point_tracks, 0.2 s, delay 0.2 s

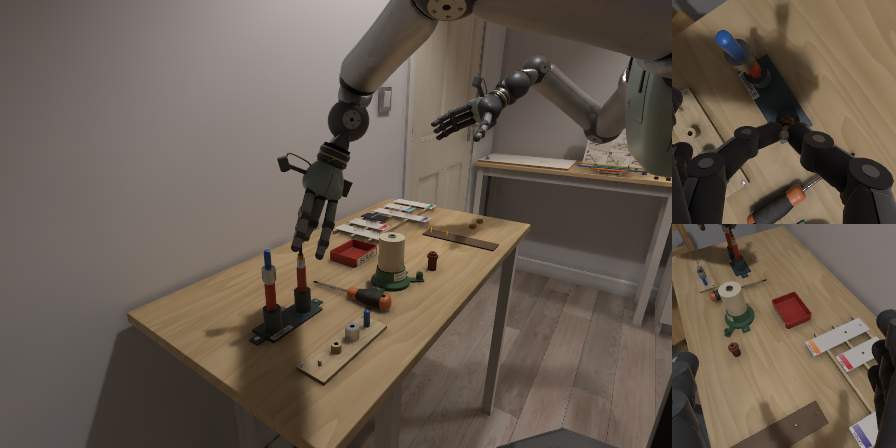R 332 -250 1045, -76 62 -18, -46 -33 82, 126, tips 0 -75 145, 23 74 147, 0 74 147, -23 74 147. L -67 22 737, -39 91 14, -26 -25 93, 2, tips 0 11 145, 23 -79 145, 0 -8 146, -23 -79 145. Base. Camera 1238, -1 -94 -34
0: (486.7, 106.9, 1.066)
1: (476.8, 135.6, 0.985)
2: (438.1, 128.3, 1.105)
3: (0.000, -0.075, 0.145)
4: (0.023, 0.074, 0.147)
5: (0.000, 0.074, 0.147)
6: (-0.023, 0.074, 0.147)
10: (324.0, 176.7, 0.720)
11: (299.2, 232.8, 0.747)
12: (301.1, 235.9, 0.727)
13: (0.000, 0.011, 0.145)
14: (0.023, -0.079, 0.145)
15: (0.000, -0.008, 0.146)
16: (-0.023, -0.079, 0.145)
base: (0.000, 0.000, 0.000)

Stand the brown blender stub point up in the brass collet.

0: (486.5, 107.0, 1.067)
1: (476.6, 135.7, 0.985)
2: (437.9, 128.4, 1.105)
10: (324.0, 178.2, 0.721)
11: (299.3, 234.2, 0.748)
12: (301.1, 237.2, 0.729)
13: (0.000, 0.000, 0.140)
14: (0.023, -0.078, 0.145)
15: (0.000, 0.007, 0.139)
16: (-0.023, -0.078, 0.145)
